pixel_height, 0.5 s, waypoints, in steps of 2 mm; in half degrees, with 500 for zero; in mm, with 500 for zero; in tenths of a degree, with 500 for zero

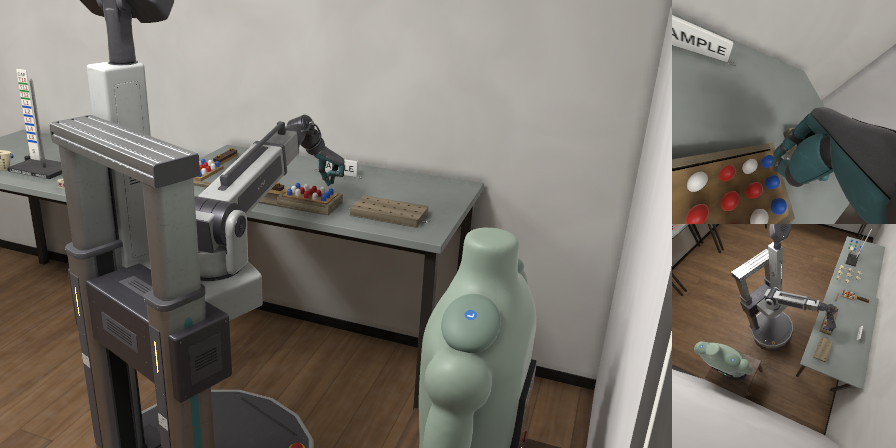R -3 808 2213, 0 100 0, 93 0 38, 0, tips 17 41 122, 21 53 121, 6 37 87, -9 31 79, -18 32 70. Base. Camera 1673, 1 40 92, 100 -2 0

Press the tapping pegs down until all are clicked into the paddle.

R330185425500500500500t500503499i500498500m500500500r500500499l500500501 B500500500
